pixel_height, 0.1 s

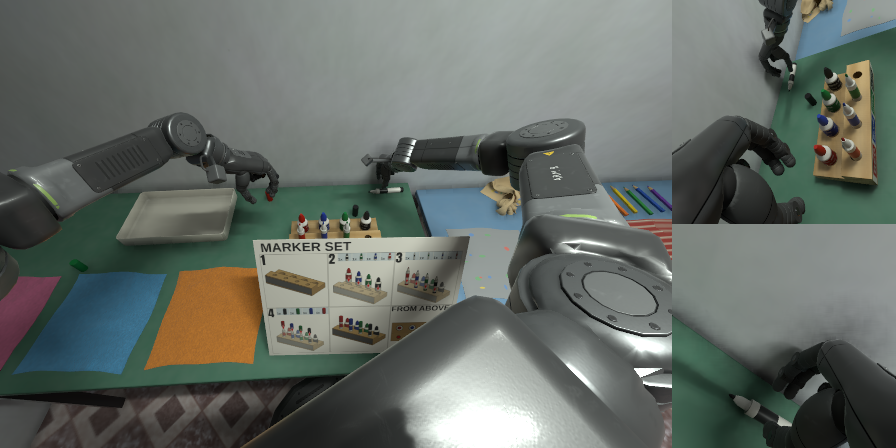R 159 610 663, -1 100 4, -9 -4 100, 30, tips 15 24 124, 24 69 125, 6 69 125, -10 40 66, -22 40 59. L -182 454 443, 0 100 0, -79 0 -62, 30, tips 15 -24 124, 24 -70 126, 7 -69 126, -10 -40 66, -21 -39 59. Base. Head -30 52. Camera 678, 0 79 61, 100 0 0

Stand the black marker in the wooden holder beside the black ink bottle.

R381182056499500500501t500500500r500500500l501500499 L261194223500500500501t500500500r500500500l500500500 B500500500
